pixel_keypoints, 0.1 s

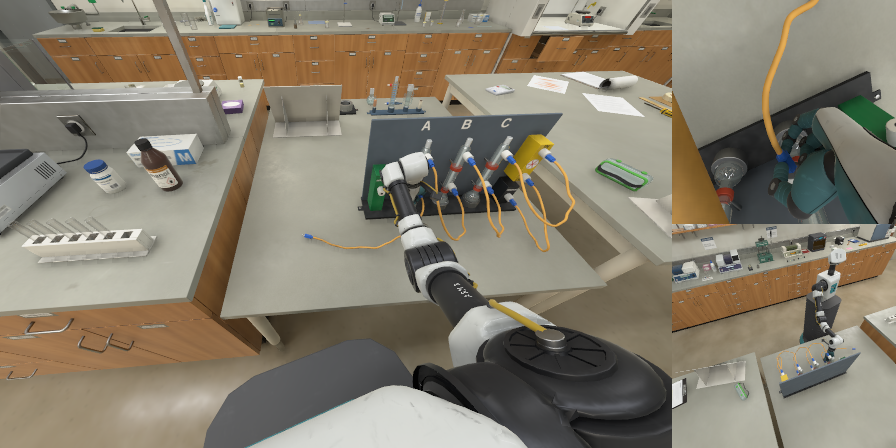R 321 -110 847, 70 -11 70, -49 64 59, 2, tips 20 35 105, 22 59 107, 7 45 63, -10 43 56, -22 42 51. Base. Head -19 49. Camera 708, 1 -64 -77

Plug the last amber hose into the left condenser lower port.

R568455500584452504582455496t500519489i500482489m500500500r500500500l500500500 B500500500 E500500
